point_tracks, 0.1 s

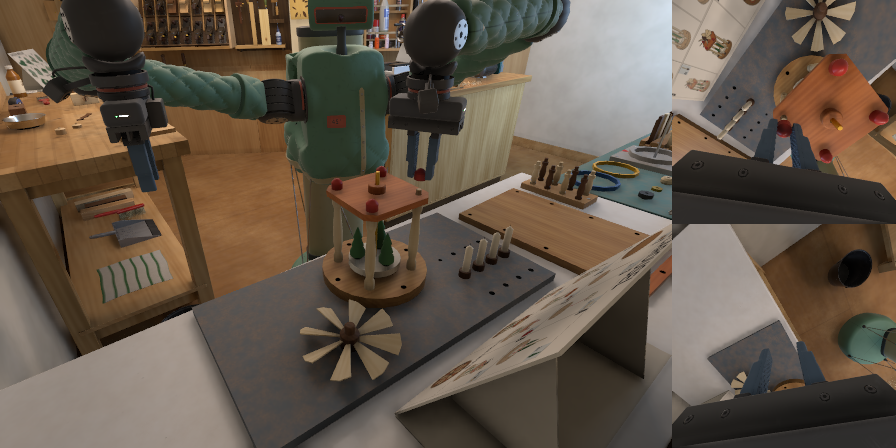R -287 -71 567, 2 87 50, -32 -47 82, 35. L 145 -91 632, 2 87 50, -90 -21 39, 20. Camera 1287, -2 -87 -50
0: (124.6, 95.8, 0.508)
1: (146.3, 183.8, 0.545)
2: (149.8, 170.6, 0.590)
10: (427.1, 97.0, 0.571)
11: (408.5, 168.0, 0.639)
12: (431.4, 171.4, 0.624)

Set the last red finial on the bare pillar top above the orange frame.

0: (124.8, 95.9, 0.508)
1: (146.3, 183.9, 0.545)
2: (149.8, 170.7, 0.590)
10: (427.4, 99.2, 0.573)
11: (414.3, 170.7, 0.637)
12: (425.8, 172.5, 0.629)
